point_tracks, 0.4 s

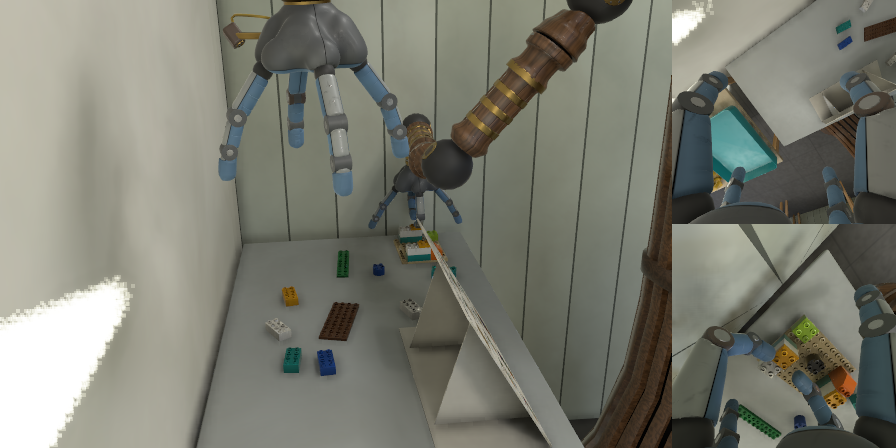R 231 -2 1911, 4 92 38, 6 38 -92, 39, tips 0 -29 162, 126 0 172, 0 29 162, -127 0 172. L -24 -84 809, 5 93 37, -29 -34 90, 195, tips 0 110 179, 110 0 179, 0 -110 179, -110 0 179. Camera 769, -5 -93 -37
0: (414.8, 183.1, 1.865)
1: (412.8, 218.5, 1.938)
2: (416.3, 226.0, 1.883)
3: (0.000, -0.029, 0.162)
4: (0.126, 0.000, 0.172)
5: (0.000, 0.029, 0.162)
6: (-0.127, 0.000, 0.172)
10: (309.6, 55.5, 0.765)
11: (295.4, 135.9, 0.906)
12: (341.3, 179.4, 0.713)
13: (0.000, 0.110, 0.179)
14: (0.110, 0.000, 0.179)
15: (0.000, -0.110, 0.179)
16: (-0.110, 0.000, 0.179)

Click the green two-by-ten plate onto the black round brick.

0: (408.3, 179.4, 1.851)
1: (408.4, 215.1, 1.924)
2: (408.5, 223.0, 1.867)
3: (0.000, -0.031, 0.163)
4: (0.146, 0.000, 0.158)
5: (0.000, 0.031, 0.162)
6: (-0.145, 0.000, 0.158)
10: (309.6, 55.8, 0.766)
11: (295.4, 136.0, 0.906)
12: (341.2, 179.9, 0.713)
